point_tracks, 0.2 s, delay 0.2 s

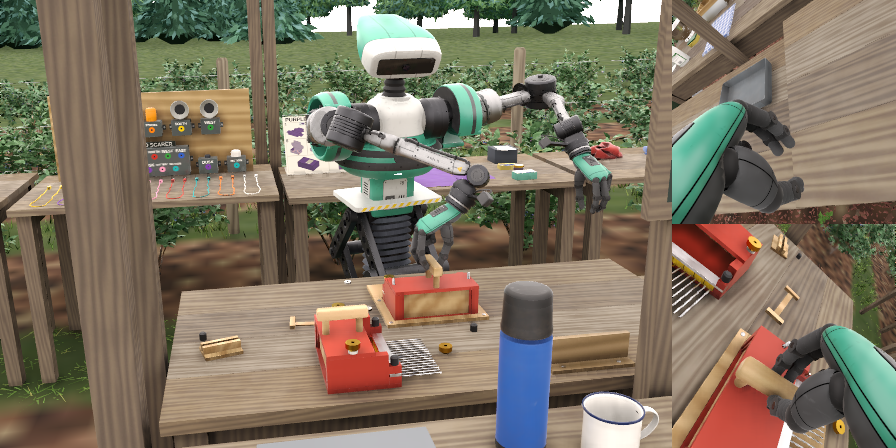R 220 89 1612, 0 96 28, -99 5 -14, 17, tips 15 30 124, 24 62 125, 6 62 125, -10 43 56, -22 41 51. L 676 -48 1883, 4 96 28, -44 -24 86, 32, tips 15 -23 124, 24 -70 126, 6 -70 125, -10 -40 66, -21 -39 59. Base. Camera 1505, -3 -96 -28
0: (433.1, 211.2, 1.578)
1: (439.1, 261.3, 1.615)
2: (423.5, 262.1, 1.610)
3: (0.015, 0.030, 0.124)
4: (0.024, 0.062, 0.125)
5: (0.006, 0.062, 0.125)
6: (-0.010, 0.043, 0.056)
7: (-0.022, 0.041, 0.051)
10: (590.6, 160.9, 1.849)
11: (580.5, 202.9, 1.906)
12: (595.2, 207.1, 1.861)
13: (0.015, -0.023, 0.124)
14: (0.024, -0.070, 0.126)
15: (0.006, -0.070, 0.125)
16: (-0.010, -0.040, 0.066)
17: (-0.021, -0.039, 0.059)
base: (0.000, 0.000, 0.000)

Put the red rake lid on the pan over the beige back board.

0: (433.2, 209.1, 1.576)
1: (440.4, 259.2, 1.614)
2: (422.3, 260.2, 1.608)
3: (0.015, 0.027, 0.124)
4: (0.024, 0.066, 0.126)
5: (0.006, 0.065, 0.125)
6: (-0.010, 0.044, 0.055)
7: (-0.021, 0.041, 0.052)
10: (590.7, 160.9, 1.849)
11: (580.6, 203.0, 1.905)
12: (595.2, 207.2, 1.861)
14: (0.024, -0.071, 0.125)
15: (0.006, -0.071, 0.125)
16: (-0.010, -0.040, 0.065)
